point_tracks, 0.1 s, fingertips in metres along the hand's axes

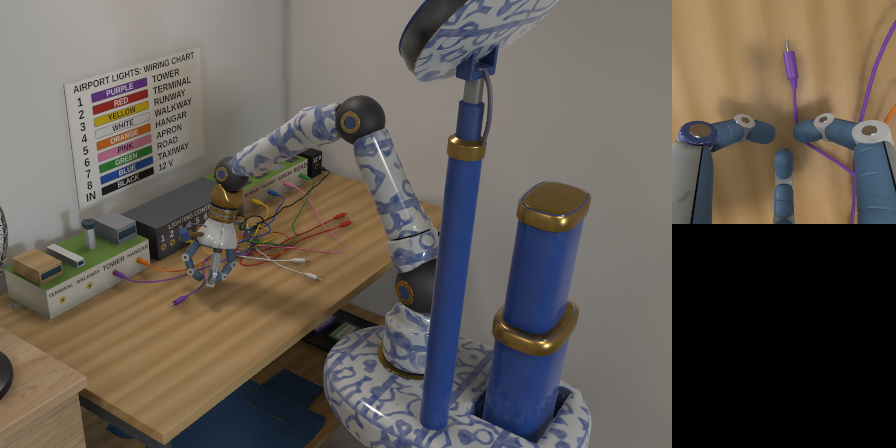R -284 129 1745, -25 94 24, -27 -30 92, 21, tips 0 -17 133, 16 9 133, -17 10 133. Base. Camera 960, 4 -89 -46
0: (217.5, 230.6, 1.716)
1: (206.9, 285.2, 1.726)
2: (204.7, 278.4, 1.763)
3 thumb: (0.000, -0.017, 0.133)
4 index: (0.016, 0.009, 0.133)
5 middle: (-0.017, 0.010, 0.133)
base: (0.000, 0.000, 0.000)

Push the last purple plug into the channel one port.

0: (216.3, 230.7, 1.700)
1: (199.3, 282.9, 1.720)
2: (203.9, 276.3, 1.756)
3 thumb: (0.000, -0.018, 0.133)
5 middle: (-0.015, 0.009, 0.133)
base: (0.000, 0.000, -0.001)
